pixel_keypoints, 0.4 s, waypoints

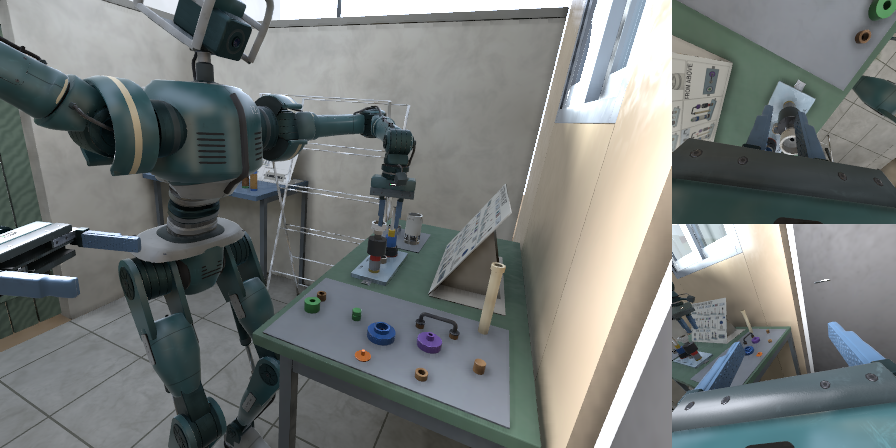R -282 47 415, 99 10 3, -1 31 -95, 110. L 140 -5 913, -7 95 31, -97 -13 18, 30. Base. Camera 458, 7 -95 -31

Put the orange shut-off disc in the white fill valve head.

L552463411536532415557537414 B500500500
